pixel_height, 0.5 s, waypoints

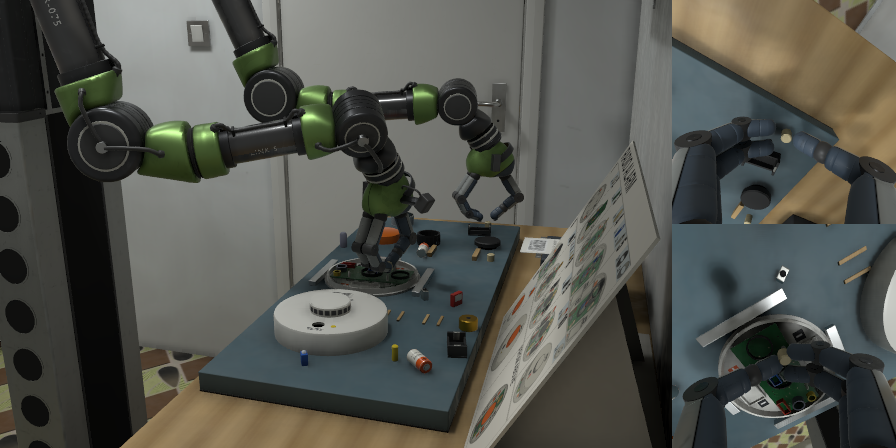R 66 380 1036, -5 99 -10, -68 -11 -73, 2, tips 0 -10 129, 12 11 130, -12 6 129. L 277 391 1331, -5 100 -4, 99 6 8, 17, tips 0 18 130, 12 -16 130, -12 -17 131. Base. Camera 431, -1 28 96, 100 3 0

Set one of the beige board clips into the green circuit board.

R384269051500500500499t500502499i500496498m500501500 L486219040500499500501t500500500i500501499m500500499 B500500500
